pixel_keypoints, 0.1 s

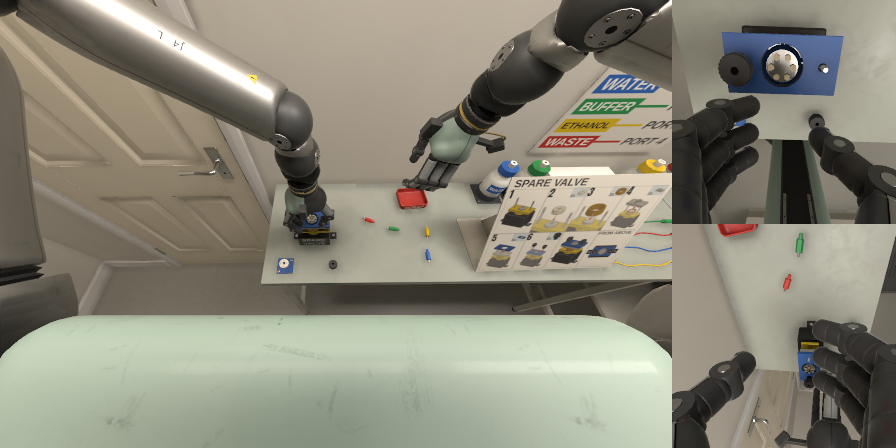R 176 -119 489, -24 30 92, -3 95 -32, 44, tips 0 -32 145, 23 30 146, 0 30 146, -23 30 146. L -67 -4 591, 0 50 87, 100 3 -1, 39, tips 0 29 145, 23 -27 147, 0 -28 147, -23 -27 146. Base. Head 0 60. Camera 680, 0 -50 -87

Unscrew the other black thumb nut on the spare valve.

R618362501578397503580439499t500500500i500500500m500500500r500500500 L461447516479496502458482525t500499500i500500500m500500500r500501500 B500500500 E499499
